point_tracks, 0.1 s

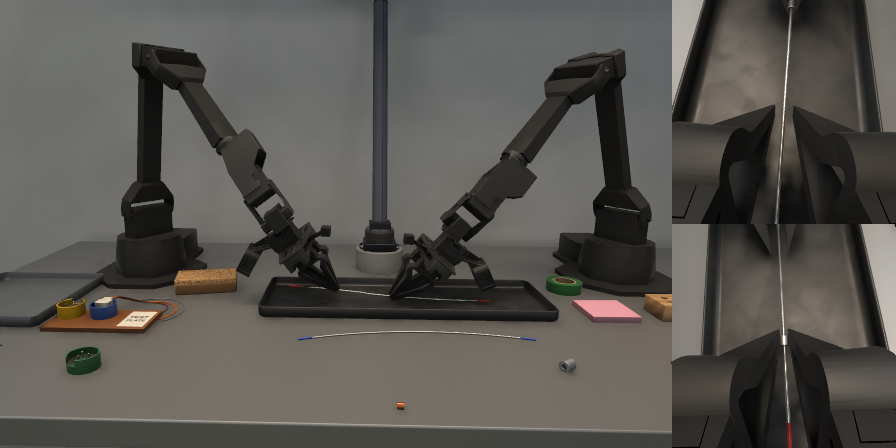R -7 107 866, 59 78 21, -5 30 -95, 7. L 106 120 866, -64 74 21, 2 -26 97, 15. Camera 310, 1 -98 -20
0: (289.0, 230.7, 0.840)
1: (331.4, 281.2, 0.879)
2: (330.5, 287.6, 0.853)
10: (443.2, 241.9, 0.841)
11: (394.8, 288.4, 0.883)
12: (396.9, 296.3, 0.849)

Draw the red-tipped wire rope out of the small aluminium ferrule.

0: (289.0, 229.5, 0.840)
1: (331.2, 280.8, 0.876)
2: (330.6, 285.5, 0.857)
10: (443.3, 241.9, 0.841)
11: (394.9, 288.4, 0.883)
12: (396.9, 296.4, 0.849)
